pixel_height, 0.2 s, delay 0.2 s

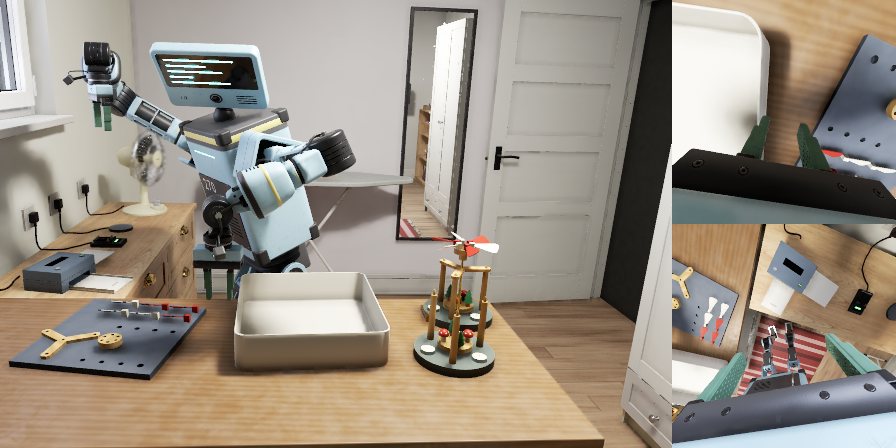R -711 176 1696, 0 100 0, -58 0 82, 110. L -265 526 1231, 0 100 0, -100 0 -1, 39. Base. Camera 666, 1 27 96, 100 -3 0

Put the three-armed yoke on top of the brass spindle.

R102124490 L194294139500522501500
